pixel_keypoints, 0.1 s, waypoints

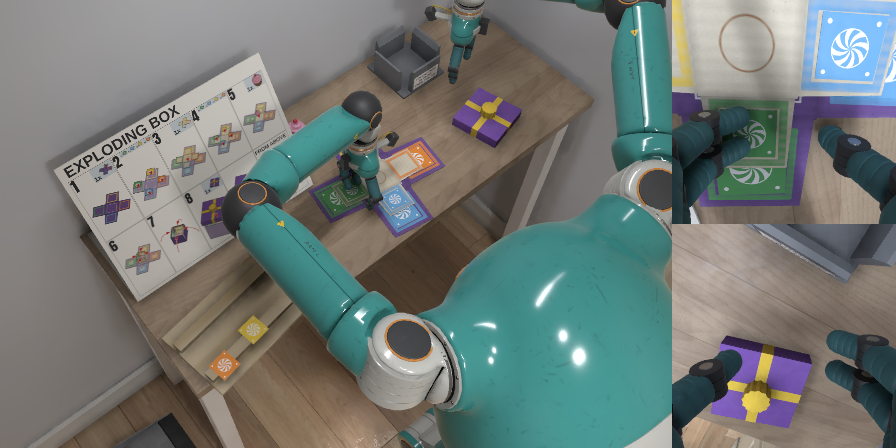R 258 -338 1537, 2 53 85, 33 -80 49, 57, tips 0 -38 145, 12 37 146, -12 37 146. L 51 -64 1469, 3 57 82, 51 70 -50, 46, tips 0 32 145, 12 -31 146, -12 -31 146. Base. Camera 2021, 0 -52 -85

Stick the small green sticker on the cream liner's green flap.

R626196500614282499624241501t500500500i500500500m500500500 L524393497532466498517436496t500499500i500500500m500500500 B500500500
